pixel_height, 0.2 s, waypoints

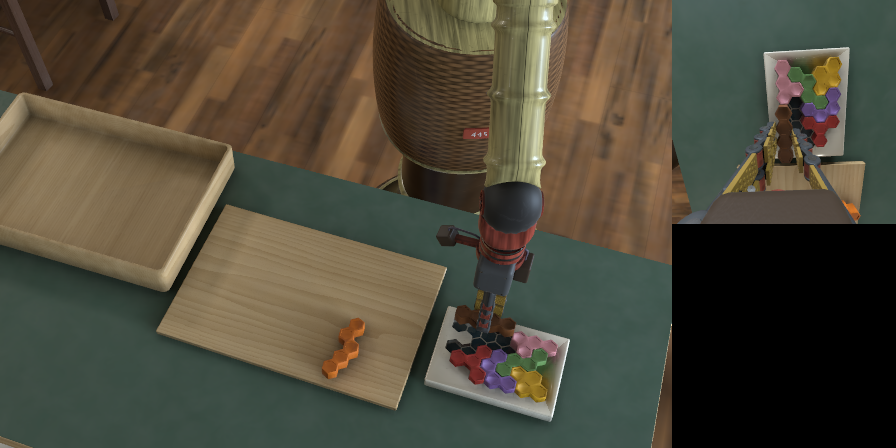R 216 1279 797, 0 100 0, -34 0 -94, 24. Camera 1350, -1 80 61, 100 1 0

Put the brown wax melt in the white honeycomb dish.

R485315066500500500490
